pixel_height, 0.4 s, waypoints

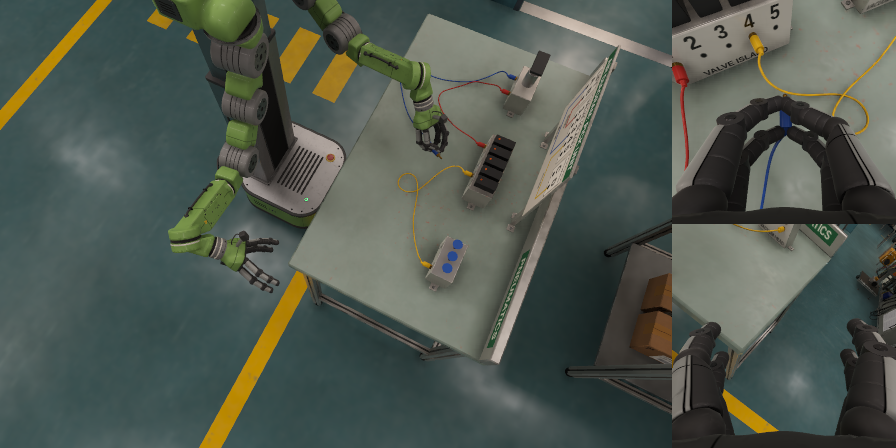R -192 1230 294, 83 53 -16, 10 -42 -90, 126, tips 18 -74 147, 18 74 147, -18 74 147, -18 -74 147. L 321 1276 698, 36 77 -52, -82 -1 -58, 0, tips 18 2 146, 18 -7 148, -18 -6 146, -18 11 146. Base. Camera 1361, -1 95 32, 100 1 0

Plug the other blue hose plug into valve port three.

R271264131 L455152072500457499500t500465472i500551453m500548457r500451459 B500500500
